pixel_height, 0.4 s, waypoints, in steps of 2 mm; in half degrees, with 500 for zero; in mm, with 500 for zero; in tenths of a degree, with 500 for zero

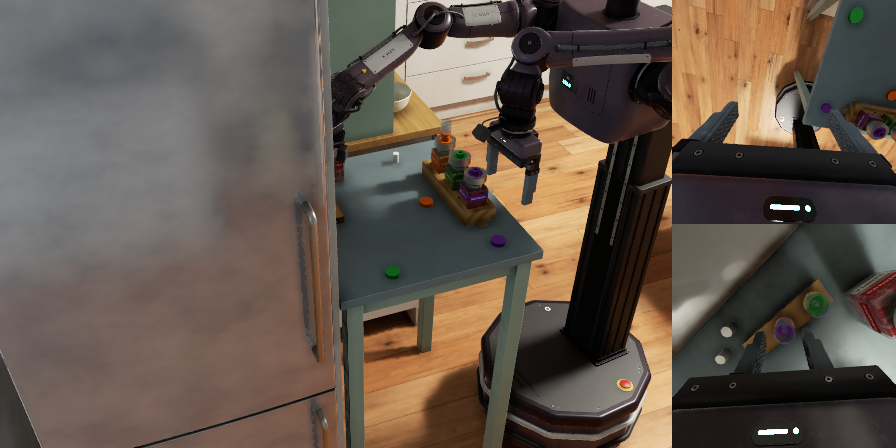R -57 1102 1642, -11 99 3, 29 0 96, 44. L 322 864 1261, 0 100 0, -42 0 91, 110. Base. Camera 2058, -2 60 80, 100 3 0

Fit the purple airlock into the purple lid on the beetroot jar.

R326189463500500500500 L508182597 B500500500
